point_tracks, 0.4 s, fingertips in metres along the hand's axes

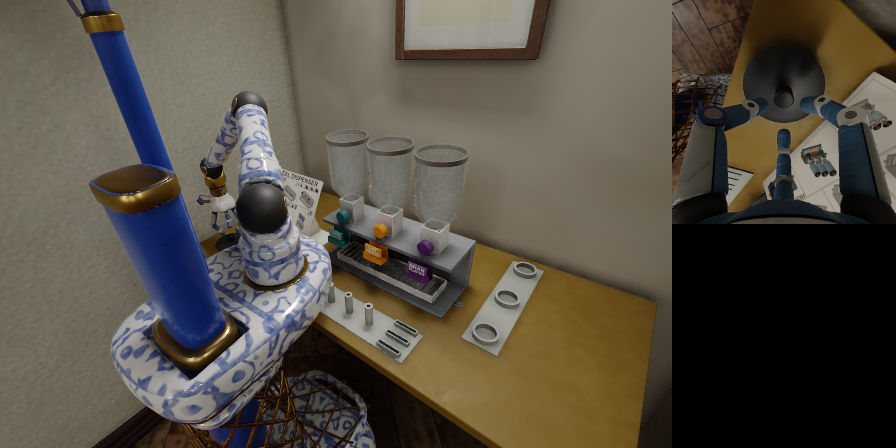R -406 17 1275, 8 85 52, 67 -43 60, 44, tips 0 -30 146, 26 15 147, -26 15 146. Base. Camera 716, -8 -85 -52
0: (220.6, 199.6, 1.213)
1: (221.6, 231.2, 1.256)
2: (235.9, 223.8, 1.295)
3 thumb: (0.000, -0.030, 0.146)
4 index: (0.026, 0.015, 0.147)
5 middle: (-0.026, 0.015, 0.146)
base: (0.000, 0.000, 0.000)

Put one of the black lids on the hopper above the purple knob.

0: (220.0, 200.9, 1.217)
1: (220.9, 232.3, 1.260)
2: (235.2, 224.9, 1.299)
4 index: (0.027, 0.016, 0.146)
